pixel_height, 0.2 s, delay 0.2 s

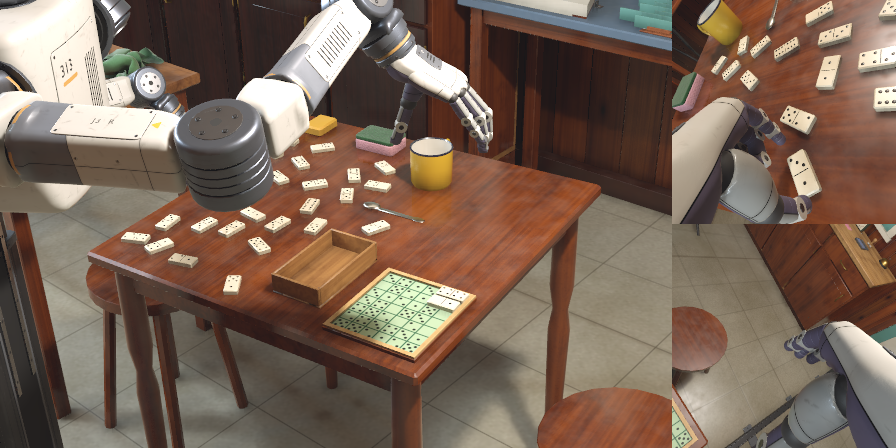R 113 609 1302, 0 100 0, 99 0 -13, 96, tips 15 -12 123, 21 106 124, 4 106 125, -13 107 122, -28 104 102. L -305 944 1870, 2 100 0, -100 2 7, 38, tips 15 -10 125, 15 -83 125, 6 -43 74, -10 -40 66, -22 -39 59. Base. Camera 983, -2 49 87, 100 5 0

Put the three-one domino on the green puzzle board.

R438136375 L208185022500500499499t500500500i500500500m500500500r500500500l500500500 B500500500
